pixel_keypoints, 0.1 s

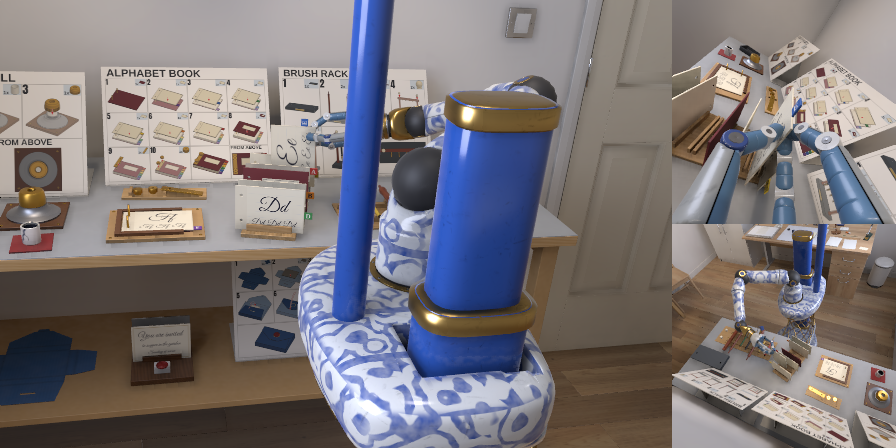R -55 -207 1663, -99 11 10, 5 -41 91, 0, tips 0 -9 146, 5 4 146, -5 4 146. Base. Camera 1476, 6 -91 -41

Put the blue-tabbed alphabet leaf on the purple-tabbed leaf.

R527324487475339480477331495t500522486i472483475m526484477
